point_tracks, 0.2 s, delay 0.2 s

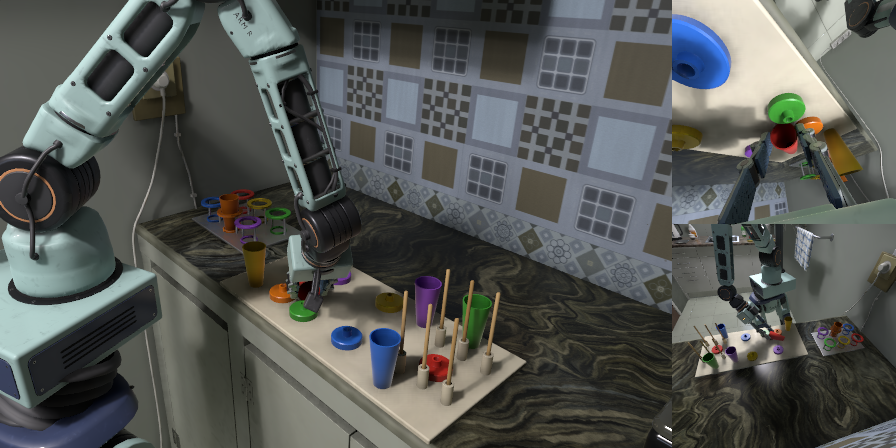R -50 118 977, -15 43 89, -98 7 -20, 43. Base. Camera 560, 2 -91 -42
0: (315.8, 263.3, 0.870)
1: (324.9, 285.0, 0.984)
2: (291.4, 288.1, 0.971)
base: (0.000, 0.000, 0.000)

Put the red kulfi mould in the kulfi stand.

0: (315.2, 241.3, 0.856)
1: (323.5, 266.0, 0.969)
2: (291.2, 268.9, 0.957)
